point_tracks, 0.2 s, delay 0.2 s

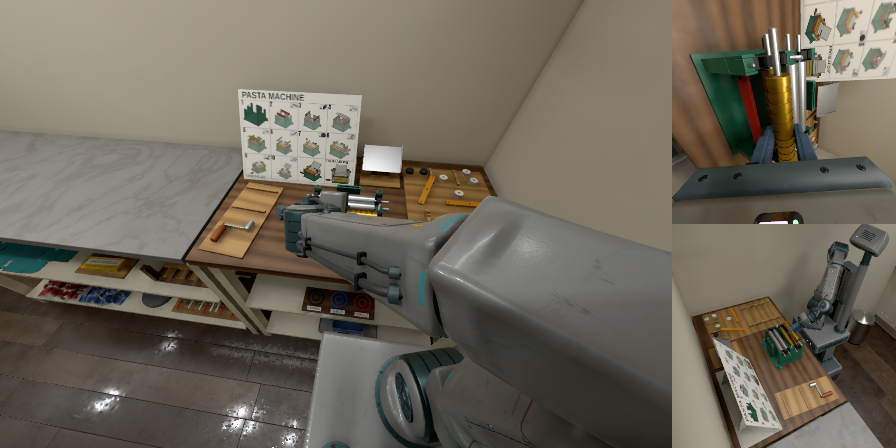R 20 -22 545, 27 -13 95, 9 -98 -16, 27. Base. Camera 538, 0 -66 -75
0: (328.5, 219.7, 0.430)
1: (342.3, 223.6, 0.548)
2: (344.1, 204.4, 0.541)
base: (0.000, 0.000, 0.000)

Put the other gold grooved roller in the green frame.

0: (328.0, 221.7, 0.430)
1: (342.4, 219.7, 0.546)
2: (343.2, 211.4, 0.542)
